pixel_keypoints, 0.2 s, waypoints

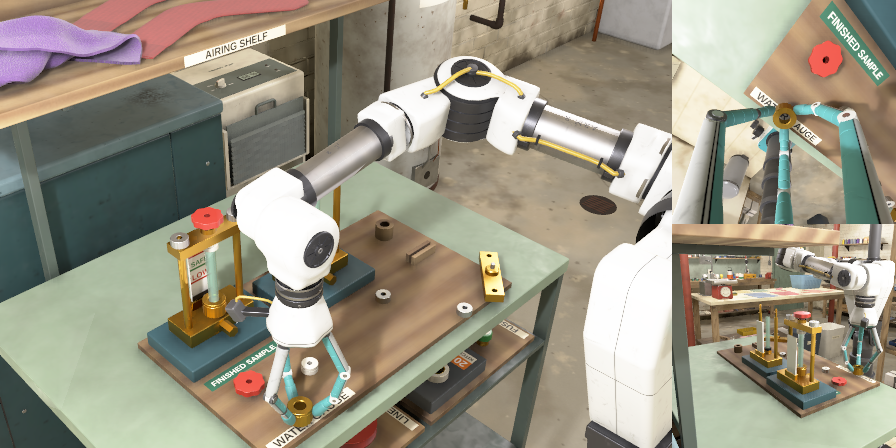R -50 256 1131, -2 83 56, 56 -45 69, 31, tips 0 -21 199, 19 11 199, -18 11 199. Base. Camera 889, 2 -83 -56

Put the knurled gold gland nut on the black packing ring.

R470619503464730507476706499t500510497i486491495m512492496 B500500500
